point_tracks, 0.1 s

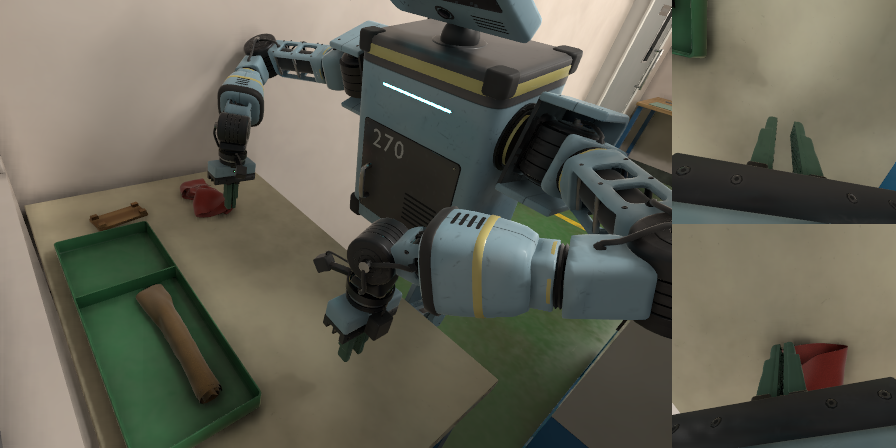R -285 -56 1046, -19 84 51, -76 20 -62, 3. L 25 203 632, -17 81 57, 77 -25 59, 18. Base. Camera 1465, 15 -82 -55
0: (231.4, 161.1, 0.985)
1: (233.1, 201.5, 1.053)
2: (225.3, 202.9, 1.039)
10: (365.8, 296.1, 0.564)
11: (358.7, 342.6, 0.643)
12: (341.4, 352.9, 0.621)
base: (0.000, 0.000, 0.000)

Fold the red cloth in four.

0: (228.0, 146.8, 0.958)
1: (231.7, 189.2, 1.027)
2: (223.4, 190.7, 1.013)
10: (367.6, 294.5, 0.561)
11: (356.8, 337.5, 0.645)
12: (339.4, 347.5, 0.623)
